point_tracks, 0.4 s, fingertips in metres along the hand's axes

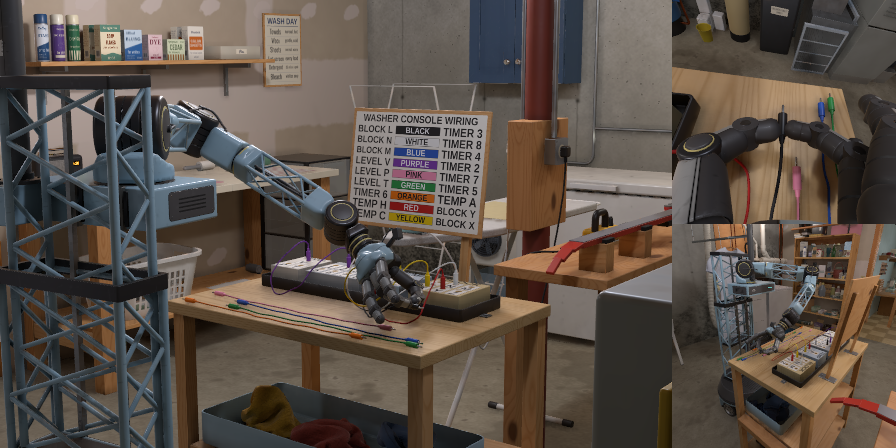R 168 179 2249, 56 65 -51, -66 -1 -75, 4, tips 0 -16 159, 30 94 176, 0 11 162, -30 95 176. Base. Camera 607, -1 -99 -16
0: (379.1, 266.9, 2.310)
1: (413.8, 303.0, 2.258)
2: (407.4, 303.5, 2.240)
3 thumb: (0.000, -0.016, 0.159)
4 index: (0.030, 0.094, 0.176)
5 middle: (0.000, 0.011, 0.162)
6 ring: (-0.030, 0.095, 0.176)
base: (0.000, 0.000, 0.000)

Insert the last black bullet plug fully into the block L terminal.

0: (346.7, 264.4, 2.311)
1: (380.1, 300.4, 2.258)
2: (374.5, 300.8, 2.243)
3 thumb: (0.000, -0.004, 0.152)
5 middle: (0.000, -0.009, 0.148)
